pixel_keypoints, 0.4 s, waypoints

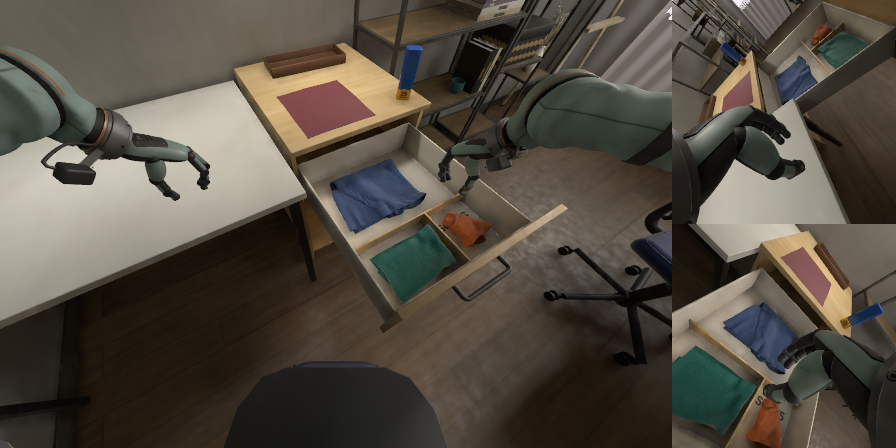R 248 -86 471, 8 66 74, -41 -66 63, 36, tips 13 15 104, 18 64 105, 3 63 105. L -268 -64 407, -10 61 78, -70 51 -49, 35, tips 13 -15 104, 18 -63 105, 4 -63 105. Base. Head 0 42. Camera 1233, 0 -54 -84

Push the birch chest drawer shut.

R634352509624448502603424511t500500500i500500500m500501500 L317352519338454517366437510t500500500i500500500m500500500 B484484505
